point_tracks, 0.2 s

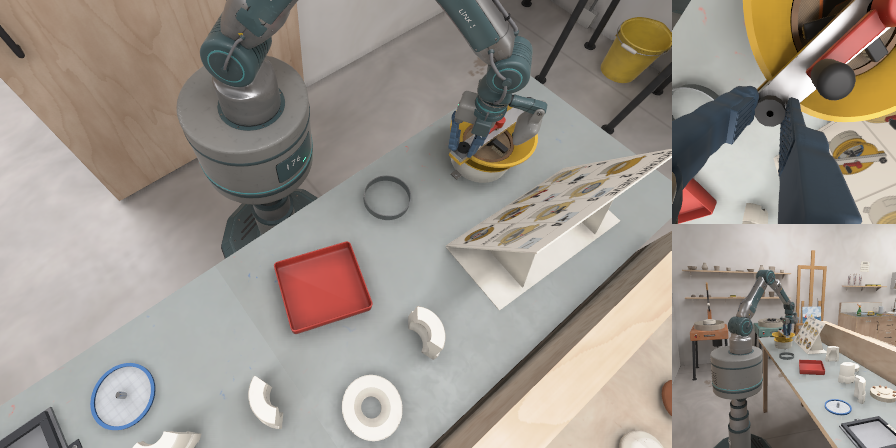R 315 -178 960, 0 45 90, 92 34 -17, 26. Base. Camera 928, 0 -45 -90
0: (485.0, 112.9, 0.852)
1: (458.7, 144.8, 0.964)
2: (477.9, 150.9, 0.956)
base: (0.000, 0.000, 0.000)

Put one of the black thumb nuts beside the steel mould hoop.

0: (485.2, 110.2, 0.855)
1: (464.2, 145.8, 0.962)
2: (472.5, 144.8, 0.963)
